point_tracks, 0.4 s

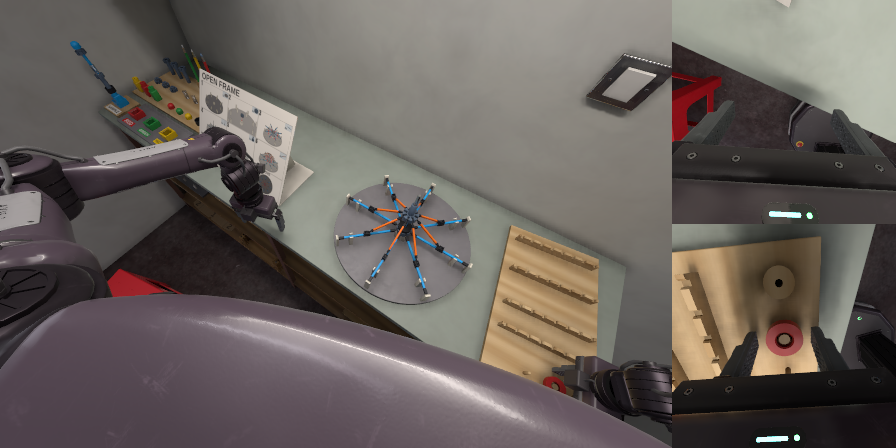R 505 371 574, 0 50 86, -48 76 -44, 60. L -219 -5 760, 0 51 86, 96 23 -14, 110. Base. Camera 1481, 0 -51 -86
0: (606.9, 389.9, 0.470)
1: (559.1, 368.6, 0.591)
2: (555.9, 405.3, 0.556)
10: (250.5, 197.7, 0.656)
11: (282.3, 226.4, 0.751)
12: (242.3, 216.6, 0.769)
base: (0.000, 0.000, 0.000)

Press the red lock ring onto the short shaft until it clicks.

0: (606.1, 389.5, 0.471)
1: (557.7, 377.0, 0.583)
2: (556.1, 395.3, 0.566)
10: (250.4, 197.8, 0.656)
11: (282.2, 226.4, 0.751)
12: (242.2, 216.7, 0.769)
